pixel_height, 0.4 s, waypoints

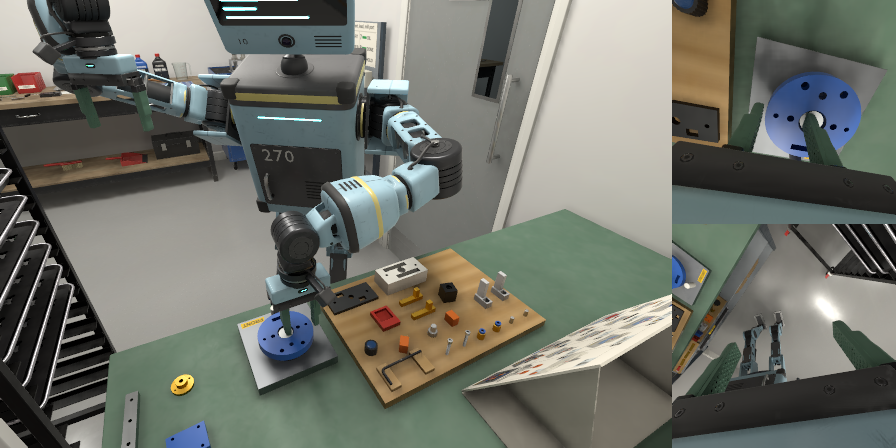R -428 194 693, 0 100 0, -98 0 19, 110. L -72 539 491, 0 100 0, -90 0 -44, 48. Base. Camera 603, 0 53 85, 100 0 0

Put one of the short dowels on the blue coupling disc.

R119122410500500500500 L309312089500500500501 B499500500
